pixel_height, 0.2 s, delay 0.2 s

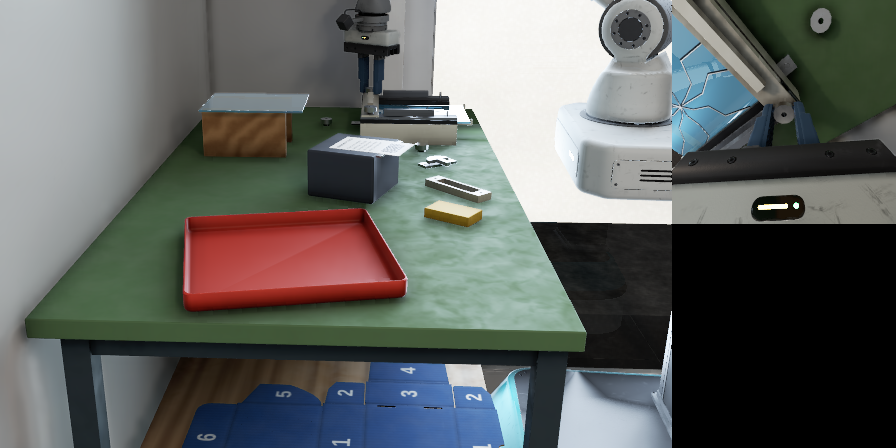R 75 330 1743, 0 100 1, -80 0 60, 23. Base. Camera 402, 0 34 94, 100 0 0

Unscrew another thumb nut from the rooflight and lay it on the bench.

R370086073499389499495
